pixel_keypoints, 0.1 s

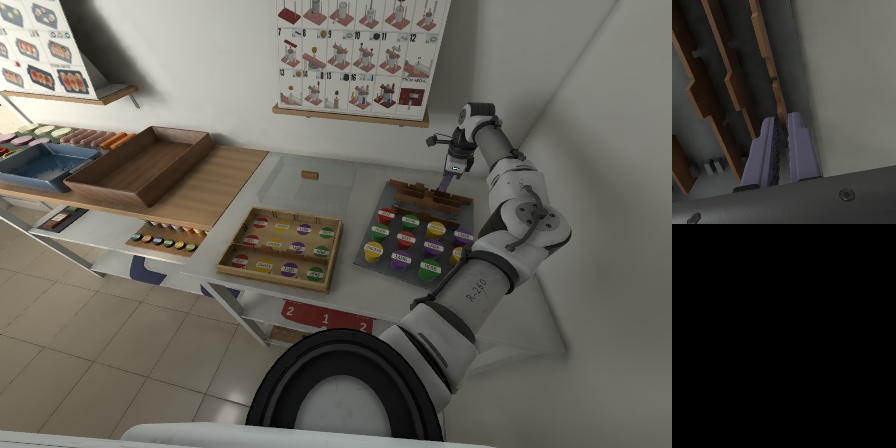R 351 -123 733, 0 65 76, 38 -70 60, 10. Base. Camera 532, 0 -65 -76

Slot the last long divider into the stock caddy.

R620397506604449501605439509
